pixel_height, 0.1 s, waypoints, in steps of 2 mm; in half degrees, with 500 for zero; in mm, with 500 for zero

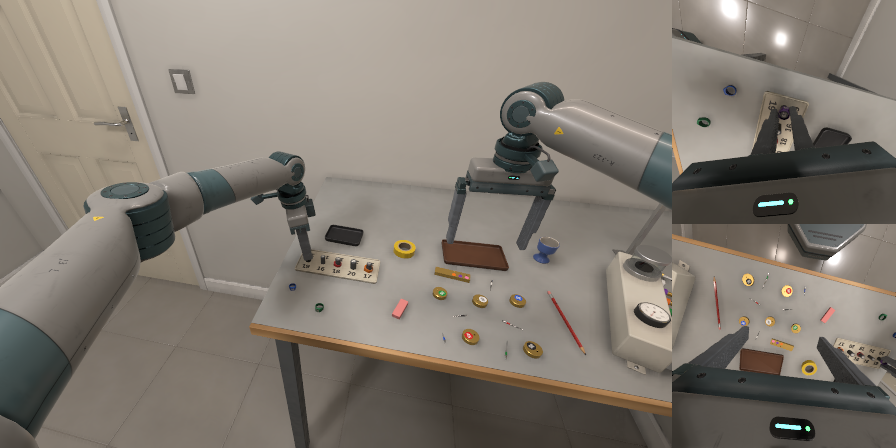R 304 406 507, 0 100 0, -99 0 14, 128. L -81 582 671, 13 99 3, -19 0 98, 22. Camera 1468, 0 59 81, 100 0 0

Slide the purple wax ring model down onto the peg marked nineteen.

R485238531500500500500 L306255435499500501498
